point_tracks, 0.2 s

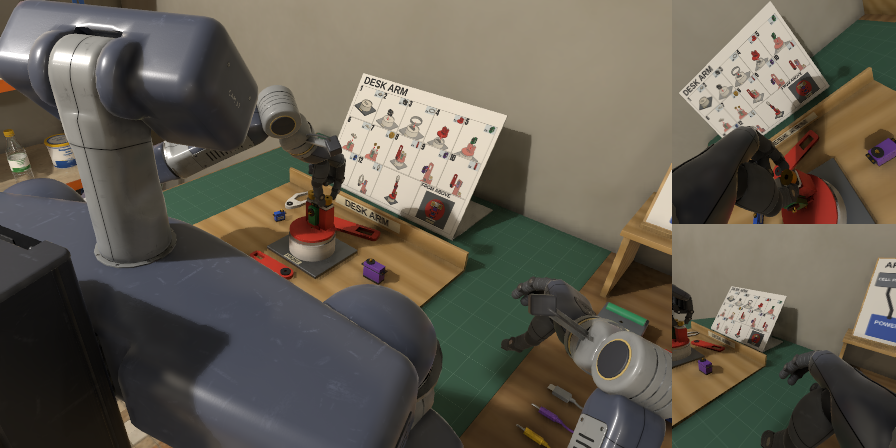R 264 139 730, -38 39 84, 45 -72 53, 68, tips 15 5 124, 24 89 125, 6 88 125, -10 40 66, -22 39 59. L -19 -55 1022, -4 83 55, -66 39 -64, 8, tips 16 -31 125, 15 -65 125, 7 -44 72, -10 -40 64, -21 -39 57. Base. Camera 657, 3 -84 -55
0: (581.0, 296.6, 0.629)
1: (508.1, 344.1, 0.706)
2: (523.4, 294.4, 0.753)
3: (0.015, 0.005, 0.124)
4: (0.024, 0.089, 0.125)
5: (0.006, 0.088, 0.125)
6: (-0.010, 0.040, 0.066)
7: (-0.022, 0.039, 0.059)
10: (327.8, 141.8, 0.956)
11: (321.3, 198.7, 1.013)
12: (330.5, 193.7, 1.031)
13: (0.016, -0.031, 0.125)
14: (0.015, -0.065, 0.125)
15: (0.007, -0.044, 0.072)
16: (-0.010, -0.040, 0.064)
17: (-0.021, -0.039, 0.057)
base: (0.000, 0.000, 0.000)

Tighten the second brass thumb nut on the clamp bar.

0: (581.2, 296.6, 0.629)
1: (508.2, 344.1, 0.707)
2: (523.6, 294.3, 0.754)
3: (0.015, 0.006, 0.124)
7: (-0.021, 0.039, 0.059)
10: (328.4, 142.1, 0.955)
11: (325.1, 198.7, 1.014)
12: (328.0, 194.0, 1.030)
13: (0.016, -0.040, 0.122)
14: (0.016, -0.058, 0.124)
16: (-0.010, -0.041, 0.064)
17: (-0.021, -0.039, 0.059)
